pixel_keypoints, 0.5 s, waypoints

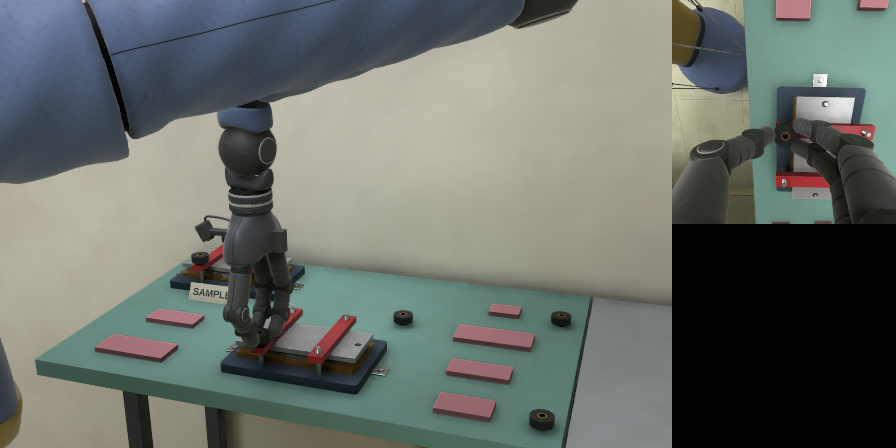R -111 149 1171, 3 95 31, 39 -29 87, 21, tips 0 -23 176, 15 21 178, -15 20 177. Base. Camera 1376, -2 -95 -31

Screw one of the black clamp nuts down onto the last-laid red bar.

R417536500413665495432642505t500492500i500508500m500508500 B500500500
